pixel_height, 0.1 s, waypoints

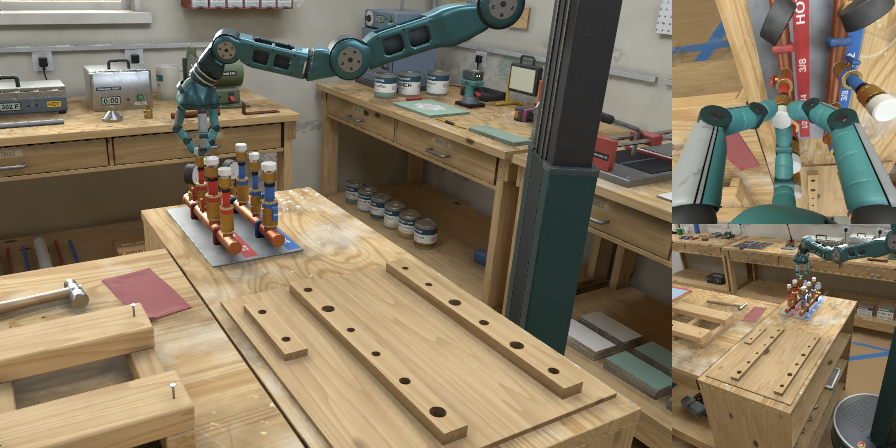R -301 399 1452, -1 100 -3, 99 0 -15, 14, tips 0 -16 150, 11 6 151, -16 9 151. Base. Camera 594, 1 37 93, 100 -3 0

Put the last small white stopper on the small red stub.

R200155175500500499515t499530479i463483468m539476462 B500500500
